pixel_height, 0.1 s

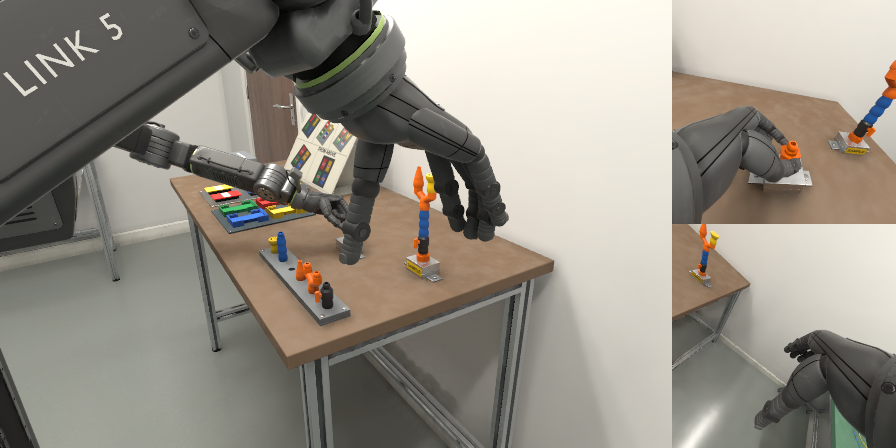R 49 127 292, 0 100 0, 89 0 45, 81, tips 13 -10 103, 18 89 104, 3 89 105, -11 90 102, -24 88 86. L 10 374 934, 55 60 -58, -73 -1 -69, 12, tips 15 -22 104, 12 -55 106, 6 -37 53, -8 -36 47, -18 -35 43. Base. Camera 439, -2 37 93, 100 4 0

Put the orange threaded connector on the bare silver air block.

R410234312500500500500 L347229053500503497488t501483495i503518494m500500500r500501501l500500500 B500500500
